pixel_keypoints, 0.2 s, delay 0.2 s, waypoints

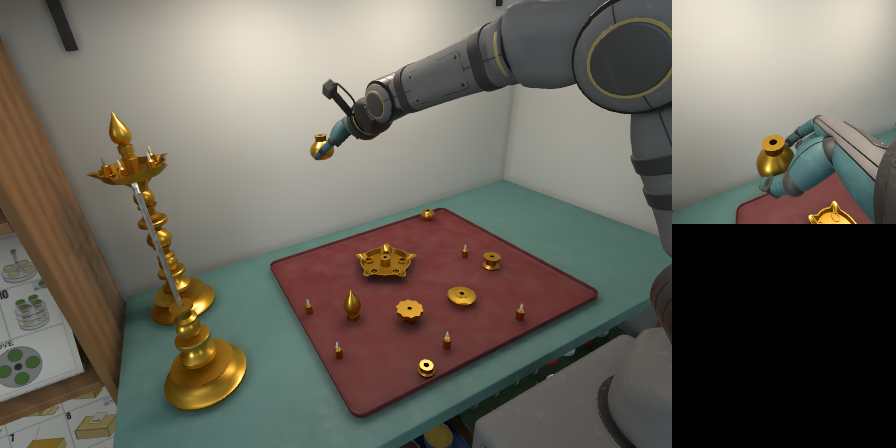R -24 -147 726, -67 54 52, 26 -48 84, 28, tips 13 10 104, 12 64 105, 5 38 53. Base. Camera 1378, -10 -88 -47

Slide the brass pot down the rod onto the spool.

R484300381435381366437373357t500514498i502485497m500500500 B501500500
